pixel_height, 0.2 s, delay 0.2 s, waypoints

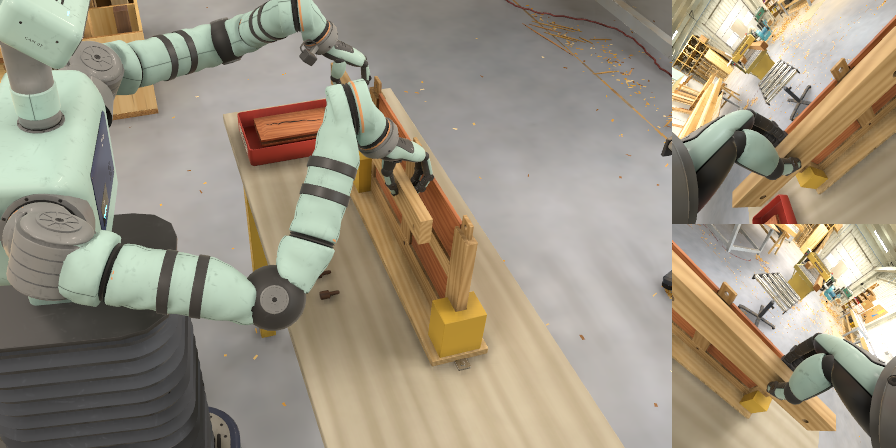R 109 750 926, 0 100 0, 96 0 27, 15, tips 13 25 104, 17 53 105, 4 53 105. L 26 750 1214, 0 100 0, -96 0 -28, 15, tips 13 -25 104, 18 -53 105, 4 -53 105. Base. Camera 1075, 0 67 75, 100 0 0

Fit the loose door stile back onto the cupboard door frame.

R423175343500500500485t501512496i500491497m500497499 L366077353500500500485t501488497i500507498m500505498 B501500500
